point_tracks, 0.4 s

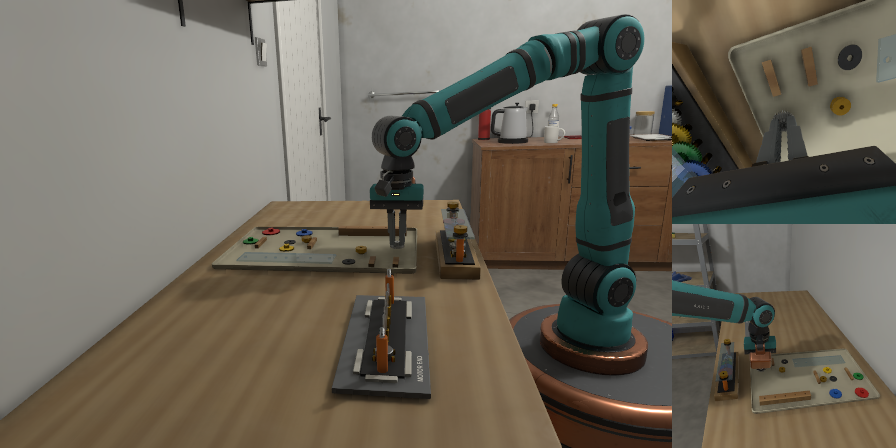R 135 33 1025, 5 96 28, -97 -2 23, 10. Camera 1160, -5 -96 -27
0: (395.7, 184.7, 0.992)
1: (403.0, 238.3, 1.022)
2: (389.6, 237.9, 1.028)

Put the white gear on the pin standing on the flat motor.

0: (394.3, 157.2, 0.929)
1: (399.7, 215.1, 0.960)
2: (390.0, 214.9, 0.965)
